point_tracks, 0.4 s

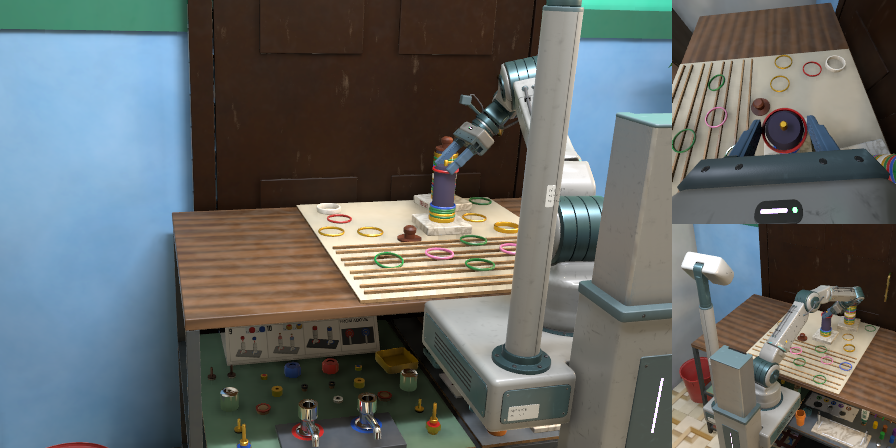R 277 -147 1853, -70 71 5, -25 -31 92, 65. Base. Camera 599, 3 -95 -31
0: (479.3, 130.1, 1.847)
1: (451.8, 168.3, 1.814)
2: (438.8, 160.3, 1.892)
base: (0.000, 0.000, 0.000)

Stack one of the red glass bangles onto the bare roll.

0: (476.7, 157.6, 1.870)
1: (448.9, 195.6, 1.839)
2: (437.1, 187.2, 1.912)
